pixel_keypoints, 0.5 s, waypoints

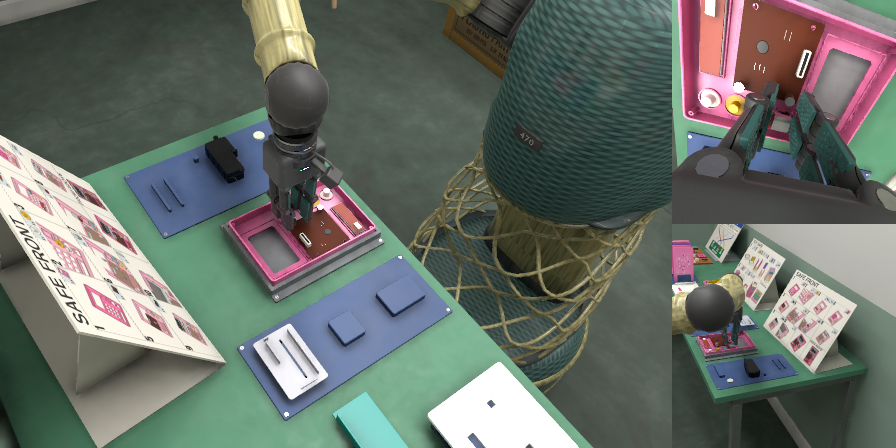R -71 -25 980, -8 63 77, -81 41 -42, 24. Camera 799, 8 -62 -78

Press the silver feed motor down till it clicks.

R458399504465471501446484505
